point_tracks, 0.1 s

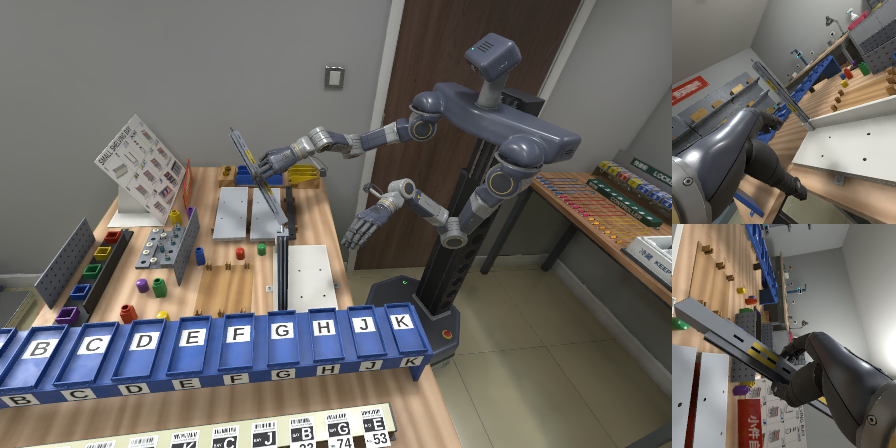R -251 -155 1096, -80 41 45, -35 29 -89, 35, tips 16 28 124, 23 78 125, 6 78 125, -10 41 58, -19 36 58. L 58 58 988, -41 90 13, 51 10 86, 96, tips 15 12 123, 21 -106 124, 4 -106 125, -13 -107 122, -28 -104 102. Base. Camera 1610, 10 -79 -61
0: (286.4, 159.3, 1.042)
1: (264.9, 175.6, 1.120)
2: (255.8, 178.2, 1.071)
3: (0.016, 0.028, 0.124)
4: (0.023, 0.078, 0.125)
5: (0.006, 0.078, 0.125)
6: (-0.010, 0.041, 0.058)
7: (-0.019, 0.036, 0.058)
10: (370.8, 206.3, 0.972)
11: (362.4, 243.2, 1.037)
12: (344.9, 241.1, 0.938)
13: (0.015, 0.012, 0.123)
14: (0.021, -0.106, 0.124)
15: (0.004, -0.106, 0.125)
16: (-0.013, -0.107, 0.122)
17: (-0.028, -0.104, 0.102)
base: (0.000, 0.000, 0.000)

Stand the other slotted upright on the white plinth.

0: (291.8, 161.0, 1.035)
1: (264.8, 174.6, 1.096)
2: (259.4, 177.1, 1.060)
3: (0.018, 0.059, 0.111)
4: (0.022, 0.060, 0.122)
5: (0.006, 0.061, 0.120)
6: (-0.010, 0.041, 0.057)
7: (-0.018, 0.036, 0.059)
10: (371.0, 206.2, 0.972)
11: (362.5, 243.1, 1.037)
12: (345.0, 241.1, 0.938)
